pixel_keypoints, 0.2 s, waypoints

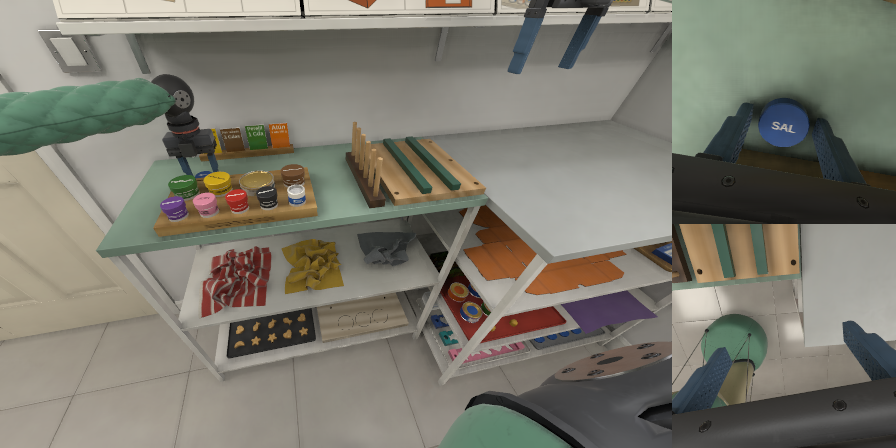R 358 -278 444, 0 75 67, 94 -22 25, 110. L -377 -140 733, 0 74 67, 98 -14 15, 60. Base. Camera 398, 0 -74 -67

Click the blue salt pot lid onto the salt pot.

R750125501 L351364500378423497358427502 B500500500
